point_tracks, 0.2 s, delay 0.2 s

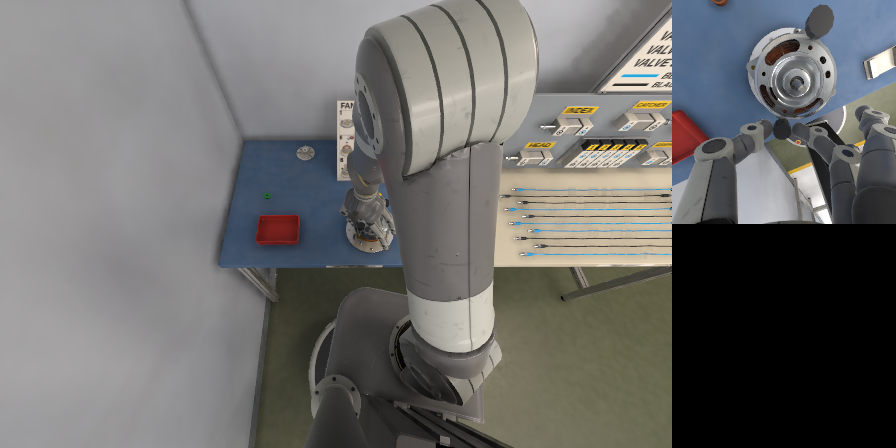R 83 3 830, 4 48 88, 86 43 -27, 26, tips 0 -27 177, 30 100 173, 0 22 177, -30 100 174. Base. Camera 873, 0 -47 -88
0: (363.1, 203.5, 0.725)
1: (354.6, 221.0, 0.836)
2: (367.4, 227.2, 0.824)
3: (0.000, -0.027, 0.177)
4: (0.030, 0.100, 0.173)
5: (0.000, 0.022, 0.177)
6: (-0.030, 0.100, 0.174)
base: (0.000, 0.000, 0.000)

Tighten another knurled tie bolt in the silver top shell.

0: (357.5, 205.7, 0.723)
1: (353.2, 226.3, 0.830)
2: (367.8, 221.4, 0.829)
3: (0.000, -0.028, 0.176)
4: (0.030, 0.114, 0.166)
5: (0.000, 0.023, 0.177)
6: (-0.030, 0.114, 0.165)
